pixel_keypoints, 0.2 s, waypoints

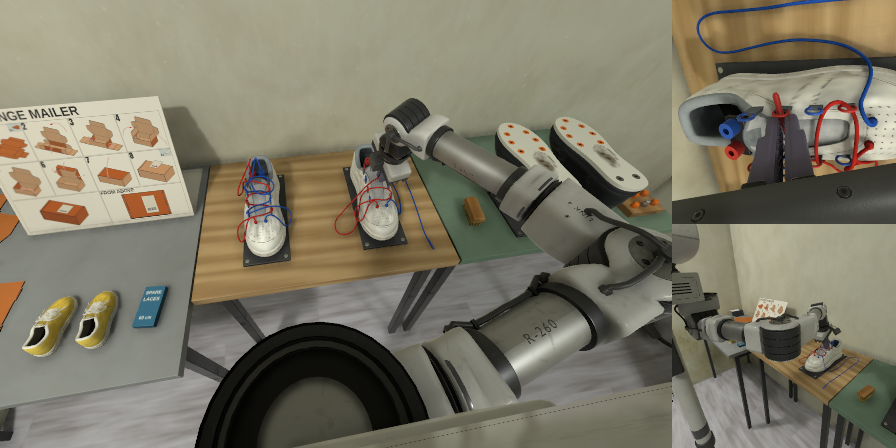R 118 -124 719, -4 25 97, 30 93 -23, 4. Base. Head -9 54. Camera 618, 0 -59 -80

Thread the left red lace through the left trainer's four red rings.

R556391499542416502548436497 B500500500
